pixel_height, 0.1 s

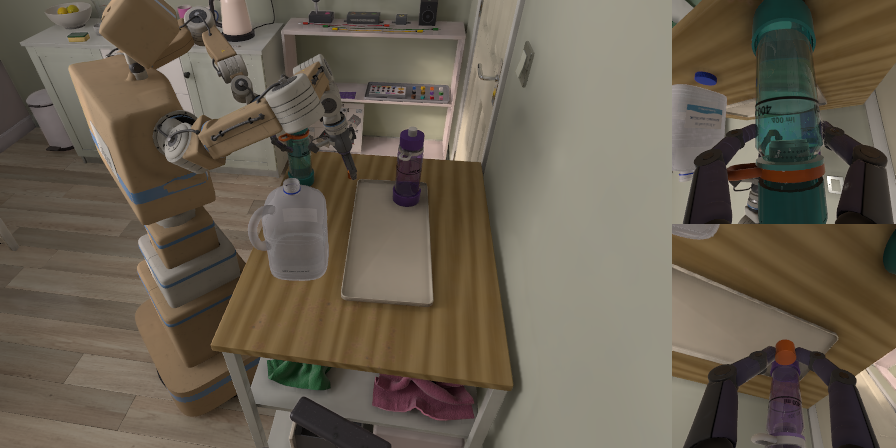R 26 703 1017, 25 97 6, -25 0 97, 16, tips 0 -15 145, 0 18 146. L -140 702 1179, 70 55 -47, 56 -1 83, 65, tips 0 46 146, 0 -36 146. Base. Camera 847, -2 66 75, 100 3 0

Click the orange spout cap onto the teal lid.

R343151190500482500485t500529482i500455470 L295142145500500500485t500462490i500550478 B500500500
